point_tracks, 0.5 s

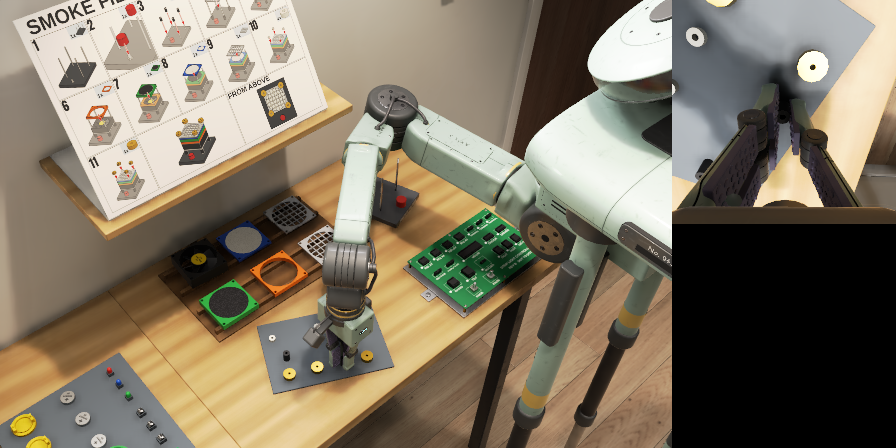R 15 235 1364, -1 70 72, 69 52 -50, 8. Base. Camera 1164, 1 -70 -71
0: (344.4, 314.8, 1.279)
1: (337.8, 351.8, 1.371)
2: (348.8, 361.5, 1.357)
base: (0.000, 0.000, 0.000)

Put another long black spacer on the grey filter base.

0: (355.8, 298.6, 1.272)
1: (341.1, 342.1, 1.355)
2: (351.1, 350.9, 1.343)
